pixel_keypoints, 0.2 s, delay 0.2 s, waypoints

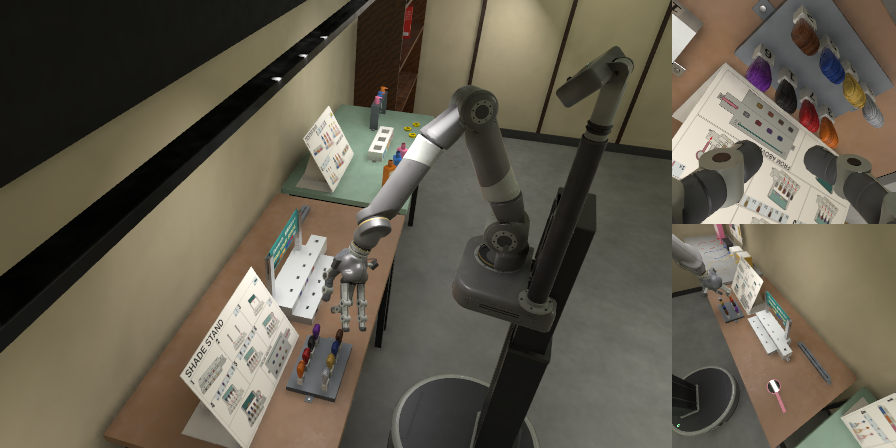R -12 228 1445, -42 83 37, 48 55 -69, 29, tips 0 -27 176, 30 124 157, 0 25 178, -30 123 158. Base. Camera 2100, 3 -81 -58

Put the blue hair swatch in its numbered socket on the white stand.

R518585506495628493505642503t500500500i500499501m500500500r500501499 B499500500
